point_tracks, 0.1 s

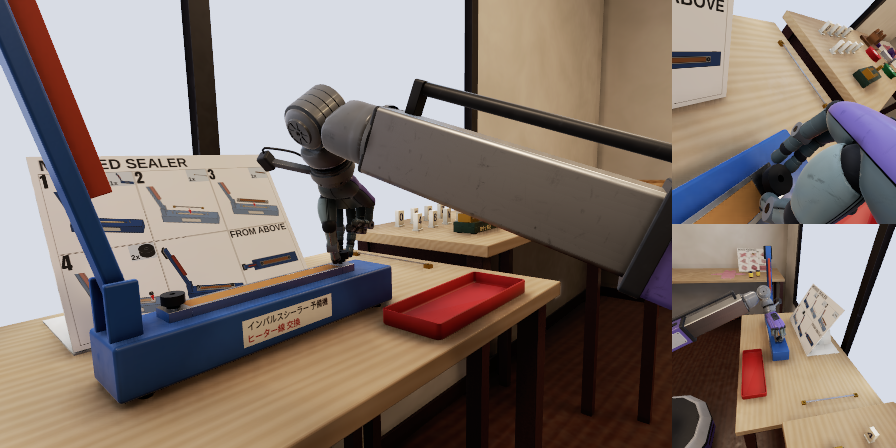R 6 44 695, 4 99 14, 34 -14 93, 28, tips 15 26 122, 24 69 123, 6 69 123, -9 30 74, -18 31 67. Base. Camera 236, -4 -99 -13
0: (336.2, 175.8, 0.678)
1: (333.9, 253.4, 0.672)
2: (343.8, 247.4, 0.717)
3: (0.015, 0.026, 0.122)
4: (0.024, 0.069, 0.123)
5: (0.006, 0.069, 0.123)
6: (-0.009, 0.030, 0.074)
7: (-0.018, 0.031, 0.067)
base: (0.000, 0.000, 0.000)

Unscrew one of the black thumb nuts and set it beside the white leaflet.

0: (336.0, 175.3, 0.678)
1: (333.5, 253.0, 0.672)
2: (344.0, 247.0, 0.716)
4: (0.024, 0.069, 0.122)
5: (0.006, 0.070, 0.123)
6: (-0.009, 0.031, 0.077)
7: (-0.018, 0.032, 0.069)
